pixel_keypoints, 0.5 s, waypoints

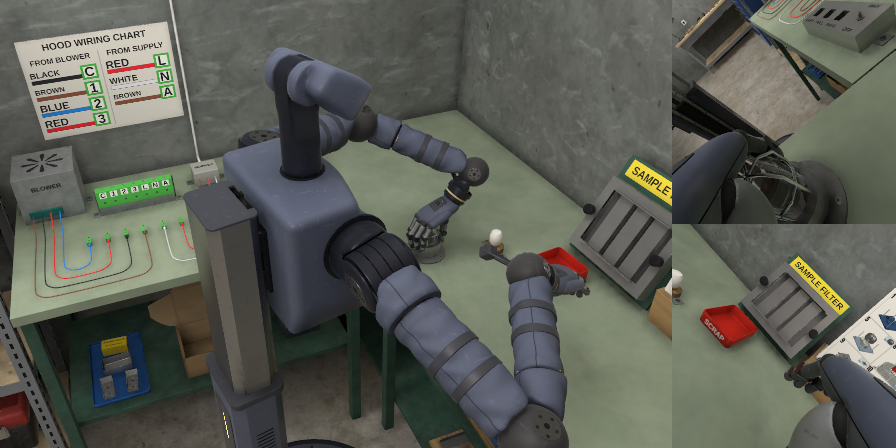R 432 163 1293, 18 73 67, 72 -55 41, 96, tips 15 -12 123, 21 106 124, 4 106 125, -13 107 122, -28 104 102. L 242 42 1685, 3 82 58, 96 -19 23, 61, tips 16 -10 124, 22 -87 125, 4 -86 125, -12 -79 122, -27 -82 109. Base. Camera 1911, -3 -82 -57

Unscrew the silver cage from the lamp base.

R715558500t500500500r500500500 L592464501591511511587533491t507452485i499530495m500515497r500500500l500500500
